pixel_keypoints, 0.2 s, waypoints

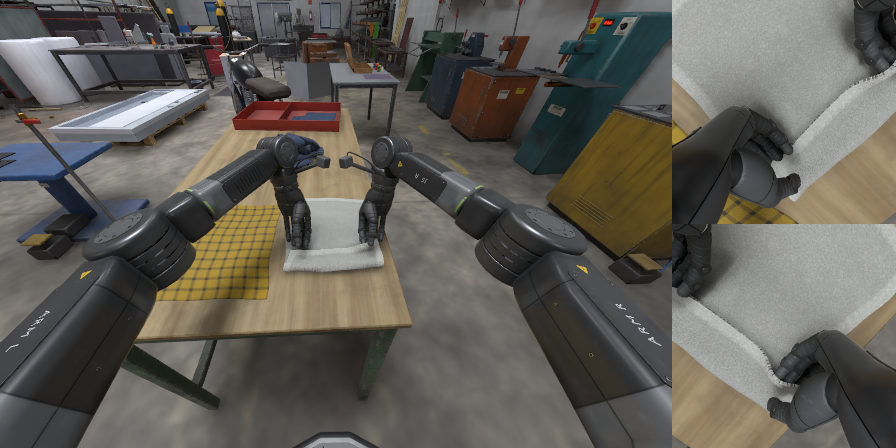R 83 45 576, -5 99 -15, -18 14 97, 23, tips 15 28 124, 21 66 125, 4 66 125, -13 66 121, -28 68 109. L -89 45 574, 5 99 -14, -17 -13 -98, 23, tips 15 -28 124, 21 -66 125, 4 -66 125, -12 -66 122, -28 -68 109. Base. Camera 1267, 0 -74 -67

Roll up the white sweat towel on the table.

R531450495534518496527518517t500492500i500508500m500508500r500508500l500508500 L463451495461518496468519515t500507500i500493500m500493500r500493500l500492500 B500501500
